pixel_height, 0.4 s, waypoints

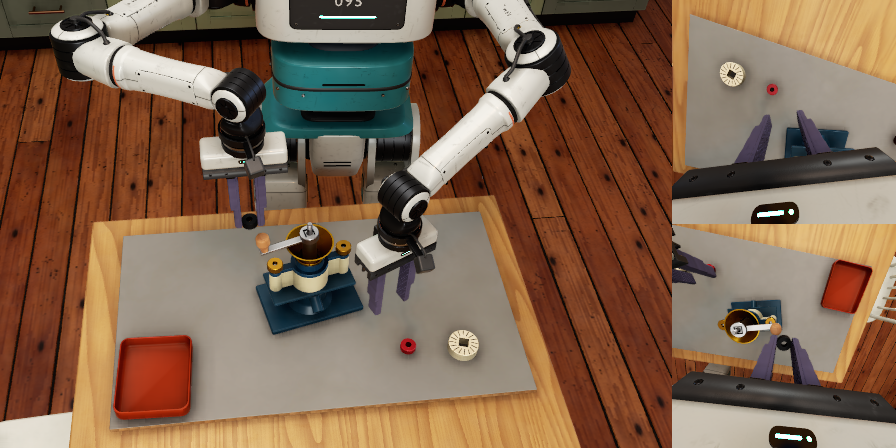R -112 987 879, 1 100 0, -99 1 -15, 25. L 128 1120 815, 0 100 0, -85 0 -53, 47. Base. Camera 1254, 2 75 66, 100 -3 0

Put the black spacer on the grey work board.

R200244210500521501475 L360256210500577500500 B500500501
